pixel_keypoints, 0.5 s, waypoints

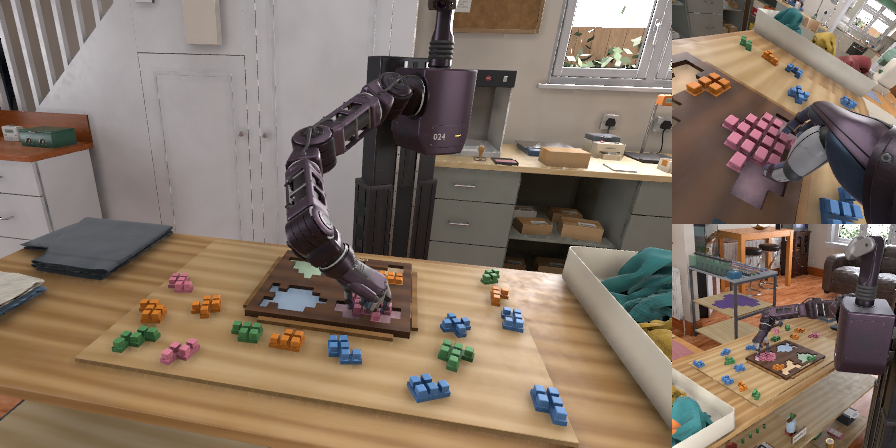R 60 155 736, 3 81 59, 98 9 -17, 32, tips 13 8 104, 12 68 105, 6 37 53, -8 36 47, -18 35 43. Base. Camera 444, 3 -93 -36

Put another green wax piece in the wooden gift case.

R525525482510599485541606478t500496500i500506500m500499508r500499504l500499505
